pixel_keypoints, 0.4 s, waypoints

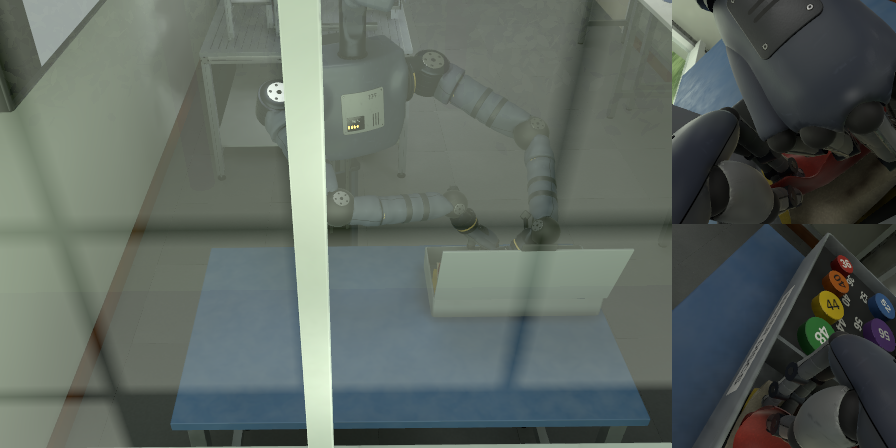R 394 99 1875, -6 79 60, 100 5 4, 0, tips 13 36 125, 25 49 125, 6 51 125, -10 43 56, -22 42 51. L 395 156 1799, -10 80 60, 99 8 7, 0, tips 14 -38 126, 24 -52 126, 7 -52 126, -10 -43 56, -22 -42 51. Base. Camera 1272, -2 -80 -60

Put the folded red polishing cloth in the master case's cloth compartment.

R649501500630551500651552500t502484500i498526501m500523500r500497510l501497507 L657534500657587501636584499t501519498i500477498m499477498r500502510l501502509 B500500500
